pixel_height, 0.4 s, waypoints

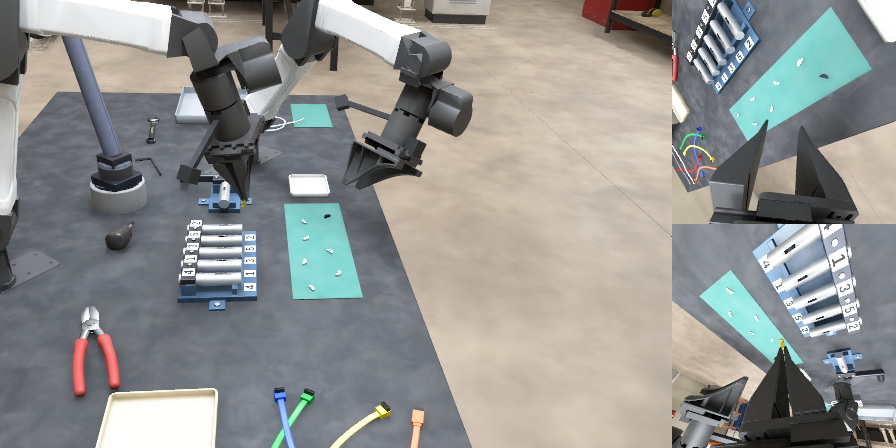R -122 453 895, 26 93 24, -95 21 22, 3. L 56 481 1021, -39 87 -29, 59 48 65, 40. Camera 588, 2 49 87, 100 -5 0

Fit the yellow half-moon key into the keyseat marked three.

R235198128501550519497 L361176102512498490500
